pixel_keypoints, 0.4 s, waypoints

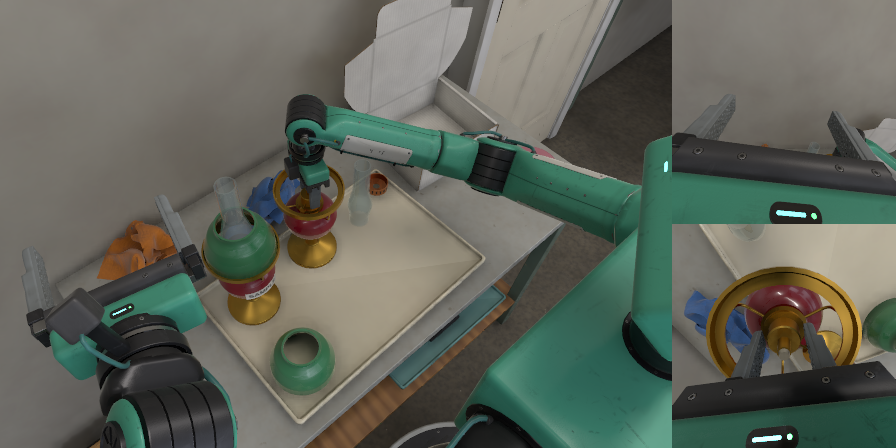R -55 -65 1132, 0 58 81, 39 75 -53, 46. L -216 11 494, -48 -67 56, 88 -40 27, 110. Base. Camera 1101, 1 -58 -82

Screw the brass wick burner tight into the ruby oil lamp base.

R471393497459440492487462503 L302670499 B500500500
